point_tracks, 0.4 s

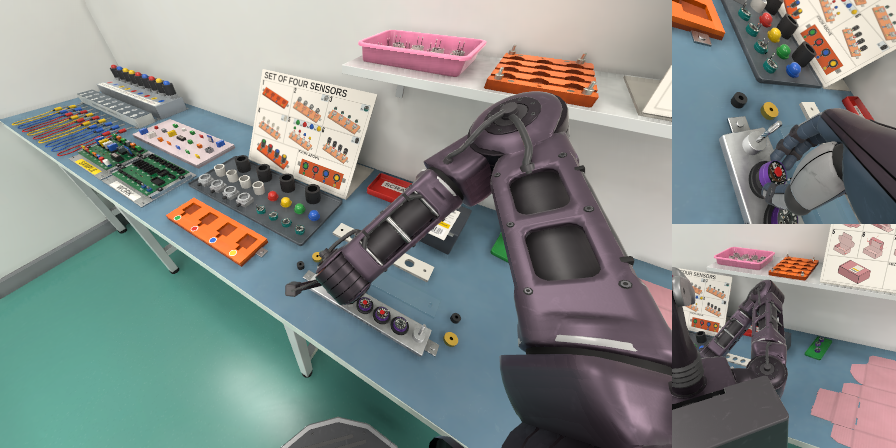R -5 123 548, 0 69 72, -4 -72 69, 20, tips 13 23 104, 20 54 105, 5 56 105, -8 34 52, -17 33 47. Base. Head -12 46. Camera 518, 0 -69 -72
0: (332.3, 245.1, 0.462)
1: (333.1, 288.8, 0.534)
2: (332.5, 272.5, 0.562)
3: (0.013, 0.023, 0.104)
4: (0.020, 0.054, 0.105)
5: (0.005, 0.056, 0.105)
6: (-0.008, 0.034, 0.052)
7: (-0.017, 0.033, 0.047)
base: (0.000, 0.000, 0.000)
head: (-0.209, 0.803)

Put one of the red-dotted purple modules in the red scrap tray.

0: (352.3, 213.6, 0.484)
1: (350.0, 257.0, 0.562)
2: (349.3, 248.0, 0.579)
3: (0.014, 0.030, 0.102)
4: (0.019, 0.048, 0.104)
5: (0.005, 0.053, 0.104)
6: (-0.008, 0.034, 0.049)
7: (-0.017, 0.033, 0.044)
